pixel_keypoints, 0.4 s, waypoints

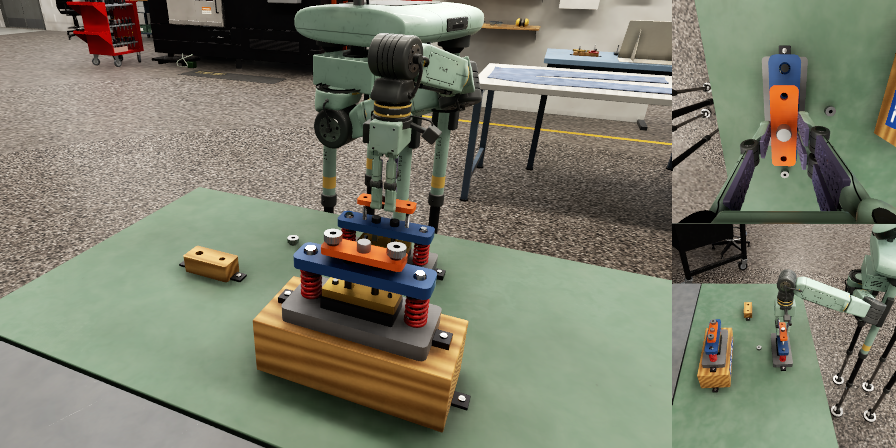R 94 -52 887, -1 89 46, -40 42 -82, 31. Base. Camera 505, 1 -89 -46

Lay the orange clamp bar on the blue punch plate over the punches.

R554373505553459501546472509 B500500500
